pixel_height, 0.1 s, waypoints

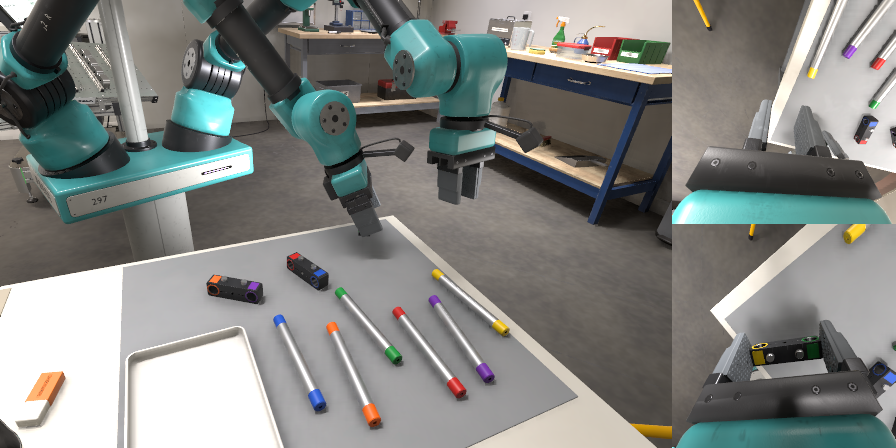R 73 339 640, 45 89 -2, -5 0 -100, 80. L 206 267 592, 8 99 -12, -83 0 -56, 31. Camera 398, 2 49 87, 100 -4 0

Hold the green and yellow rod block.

R360212071500486504490 L457191131501498500501
